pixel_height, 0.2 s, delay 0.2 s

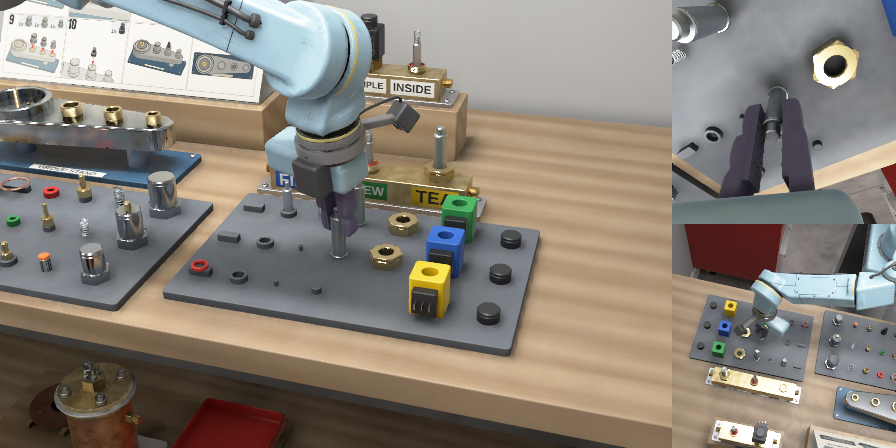R -3 443 801, 11 99 13, 76 0 -65, 14. Camera 496, -1 49 87, 100 3 0

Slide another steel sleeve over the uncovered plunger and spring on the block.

R344176099500500500495
